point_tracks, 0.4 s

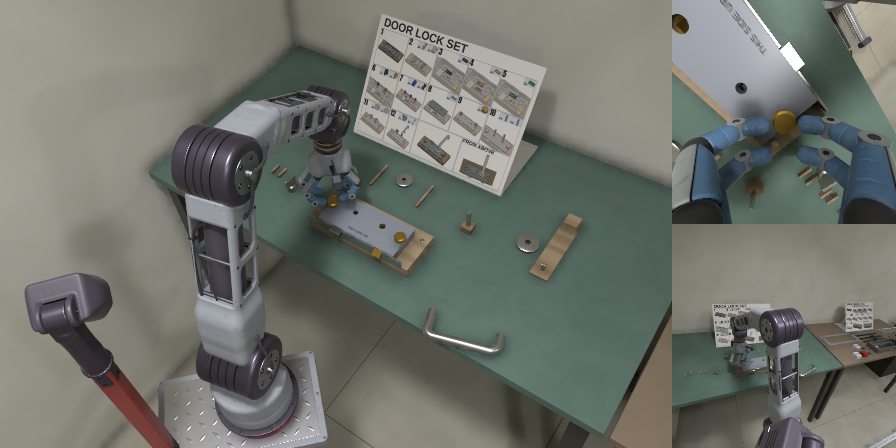R -11 -59 1453, 4 69 72, -97 20 -14, 27, tips 18 -22 131, 18 22 131, -18 21 131, -18 -21 130. Base. Camera 1143, -10 -63 -77
0: (327.7, 156.1, 1.366)
1: (340.2, 194.8, 1.456)
2: (319.9, 198.8, 1.449)
3: (0.018, -0.022, 0.131)
4: (0.018, 0.022, 0.131)
5: (-0.018, 0.021, 0.131)
6: (-0.018, -0.021, 0.130)
base: (0.000, 0.000, 0.000)

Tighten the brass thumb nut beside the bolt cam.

0: (323.2, 158.1, 1.361)
1: (331.9, 192.9, 1.461)
2: (319.0, 204.8, 1.435)
3: (0.018, -0.022, 0.130)
5: (-0.018, 0.021, 0.130)
